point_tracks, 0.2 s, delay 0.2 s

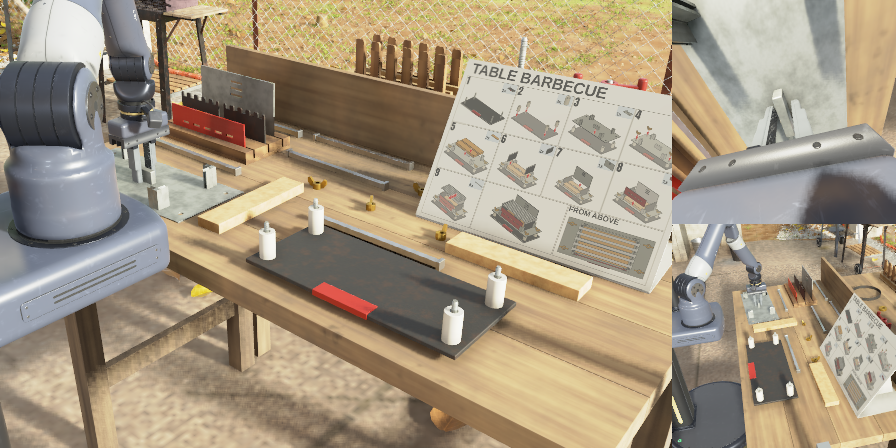R -384 -101 1439, -2 89 45, -60 35 -72, 23. Base. Camera 582, 2 -89 -45
0: (136.6, 115.1, 1.385)
1: (151.5, 169.5, 1.455)
2: (134.4, 176.0, 1.423)
base: (0.000, 0.000, 0.000)

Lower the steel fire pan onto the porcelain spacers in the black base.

0: (136.5, 115.0, 1.385)
1: (146.9, 171.1, 1.446)
2: (138.8, 174.2, 1.431)
